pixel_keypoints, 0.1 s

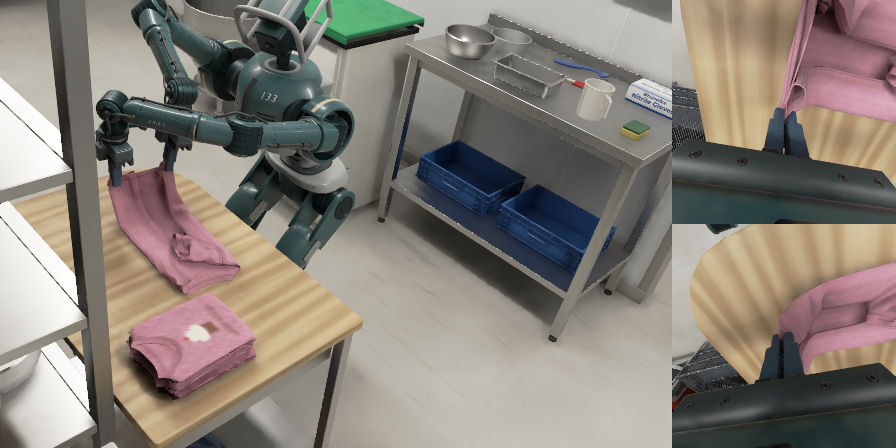R -436 -152 1773, -29 82 49, 61 55 -57, 3. L -547 -109 1696, -17 77 61, 61 57 -55, 4. Base. Camera 1892, 14 -80 -58

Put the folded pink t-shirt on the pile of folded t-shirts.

R343350492333408491335413494 L281371490283435493280429490 B500500500
